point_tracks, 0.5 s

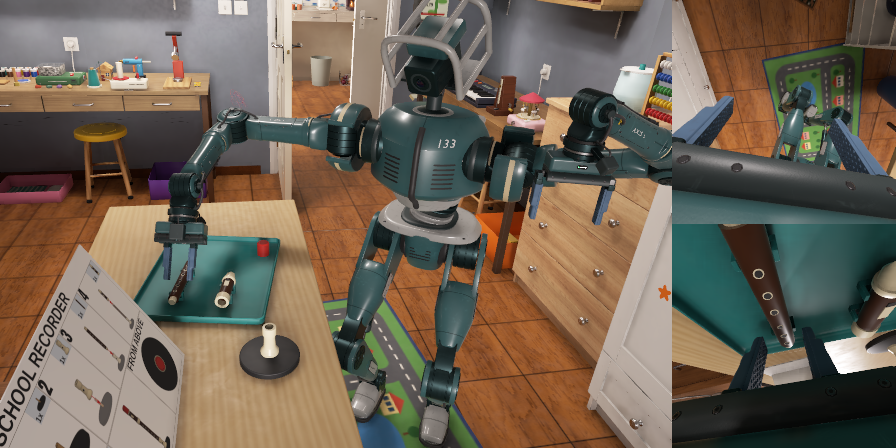R -362 117 1205, -3 99 -13, 100 4 2, 42. L 444 -18 1016, -4 89 45, -99 -10 10, 110. Base. Camera 718, 4 -89 -45
0: (181.4, 222.4, 1.221)
1: (164.2, 273.6, 1.205)
2: (191.1, 274.5, 1.206)
10: (579.4, 154.9, 0.962)
11: (529.4, 210.7, 1.023)
12: (598.7, 216.9, 1.010)
base: (0.000, 0.000, 0.000)

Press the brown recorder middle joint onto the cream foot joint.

0: (182.9, 236.3, 1.237)
1: (165.9, 287.0, 1.221)
2: (192.4, 287.9, 1.222)
10: (579.4, 154.9, 0.962)
11: (529.4, 210.6, 1.023)
12: (598.7, 216.9, 1.010)
